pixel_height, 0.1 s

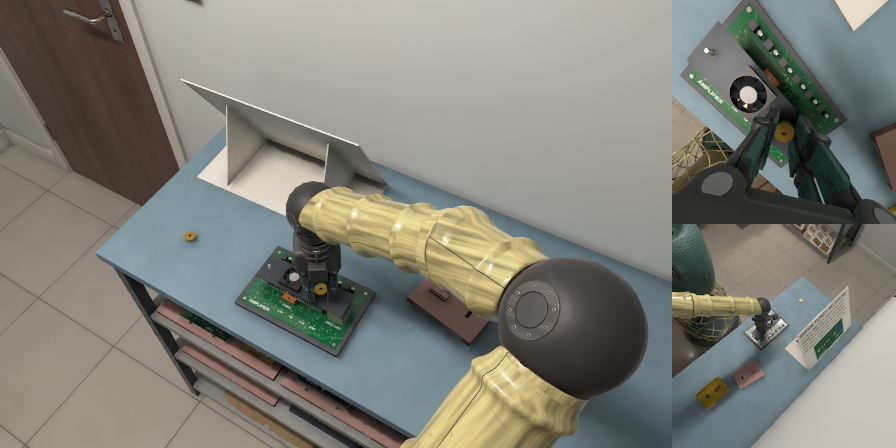R -54 911 553, 0 100 -1, 100 0 4, 23. Base. Camera 997, -2 79 61, 100 3 0

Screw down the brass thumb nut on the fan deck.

R319285086500557499497 B500500500
